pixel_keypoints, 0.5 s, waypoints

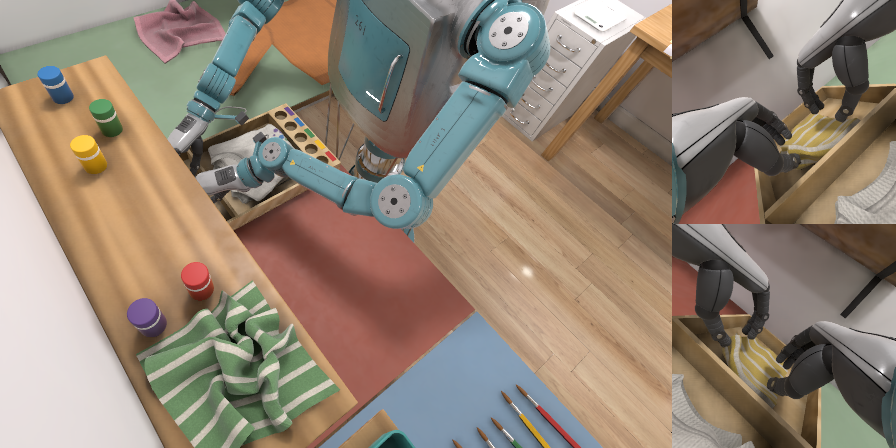R -354 -115 965, -19 80 57, -54 40 -74, 26, tips 15 26 125, 21 68 125, 4 68 126. L -301 -54 936, -49 44 75, 80 -10 59, 26, tips 15 -26 124, 21 -67 125, 4 -67 125. Base. Camera 866, 11 -51 -85

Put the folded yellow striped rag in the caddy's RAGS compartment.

R351291432370359453351373453t500500500i500500500 L395372415399419434378424440t500500500i500500500m500500500
